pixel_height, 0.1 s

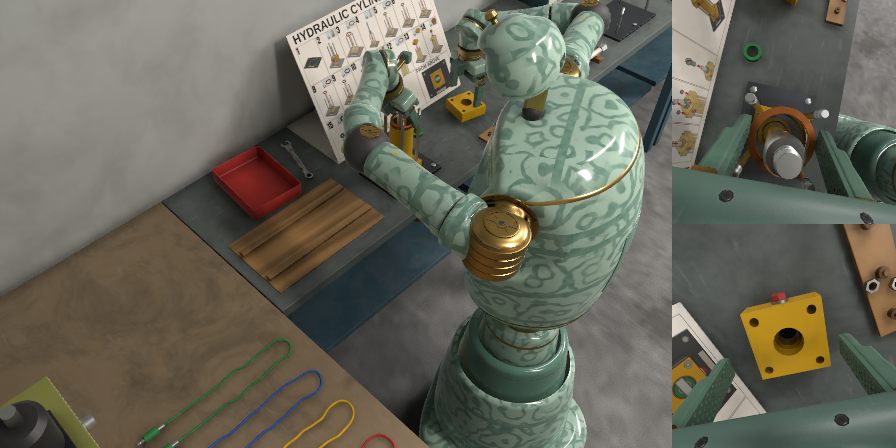R 321 1201 1612, -1 100 -1, 46 -1 -89, 102. L 130 1084 1367, 32 90 31, 68 1 -73, 63. Base. Camera 1271, -3 73 68, 100 4 0

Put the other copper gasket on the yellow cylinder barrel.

R464091070 L403115185500500500491 B500500500
